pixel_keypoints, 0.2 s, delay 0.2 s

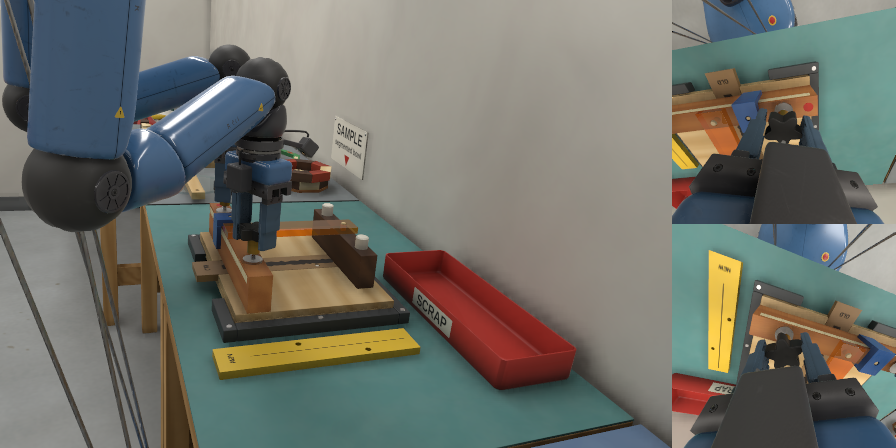R -123 18 882, -10 94 33, -76 -28 59, 47. L -205 -61 1082, -10 94 33, -3 -34 94, 48. Base. Camera 1326, 10 -94 -33

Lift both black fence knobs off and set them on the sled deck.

R430392501435517502416501499 L399347502400437495391448508 B500500500
